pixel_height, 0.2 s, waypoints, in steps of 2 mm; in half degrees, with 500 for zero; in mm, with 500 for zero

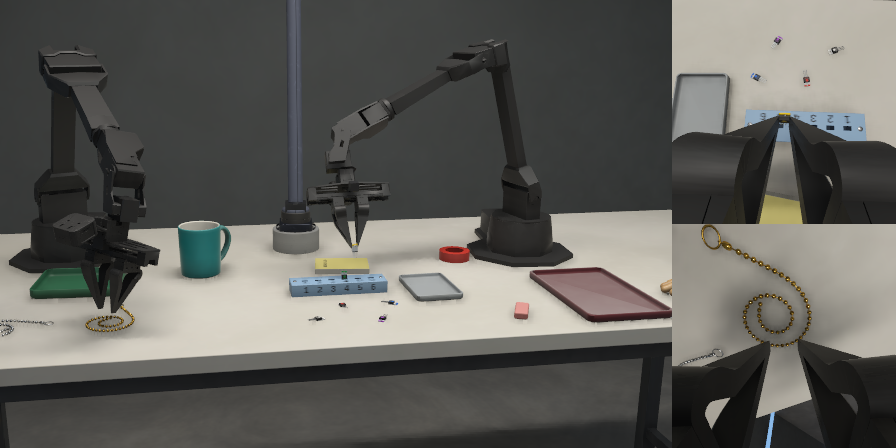R -356 406 1140, -17 98 -13, 88 9 -46, 25. L 32 358 1336, 10 87 -49, -99 3 -15, 9. Camera 1227, 0 24 97, 100 0 0

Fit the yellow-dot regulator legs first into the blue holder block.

R106303410500500500500 L353241434500500500495
